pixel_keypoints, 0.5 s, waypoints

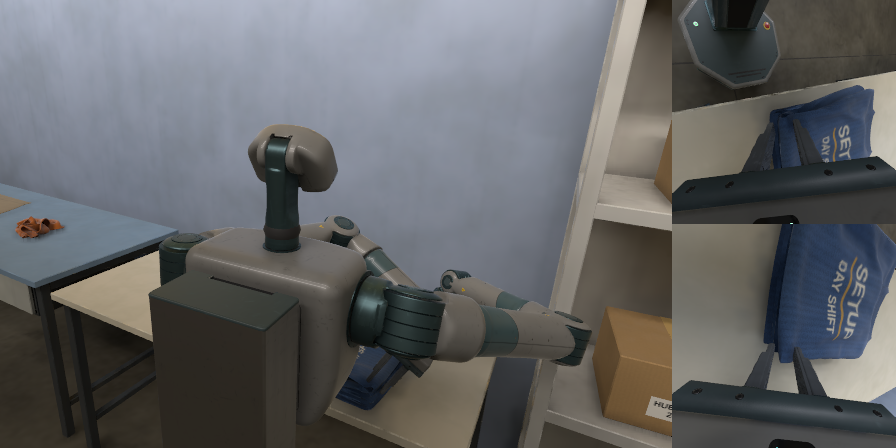R 222 358 1393, -46 74 48, -76 -62 22, 34. L 111 422 1190, -46 74 48, -76 -62 22, 34. Base. Camera 1664, 5 -95 -32

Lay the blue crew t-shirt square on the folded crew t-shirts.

R598629490593683482574666489 L572691488546731487566751480 B499500500
